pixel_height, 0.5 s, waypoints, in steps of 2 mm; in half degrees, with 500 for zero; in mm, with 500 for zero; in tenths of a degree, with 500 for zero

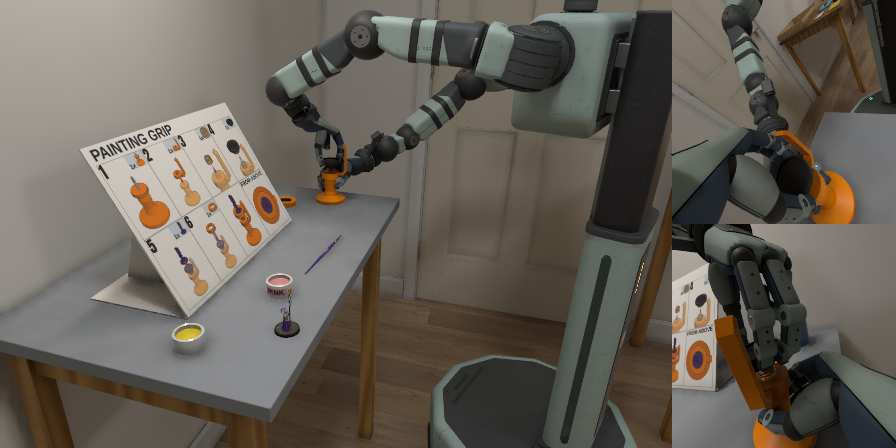R -14 415 1218, -33 43 -84, -93 -1 36, 24, tips 13 20 105, 18 56 106, 3 56 105, -10 56 102. L -13 350 1217, 12 99 -11, -72 1 -69, 43, tips 14 -10 104, 21 -65 106, 6 -66 106, -8 -34 48. Base. Camera 1258, 0 40 92, 100 0 0

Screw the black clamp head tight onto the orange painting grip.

R330185420500500499485t500514497i499492498m500496499r500499500 L329158454499389500508t499503500i499494500m500495500r500501505 B500500500
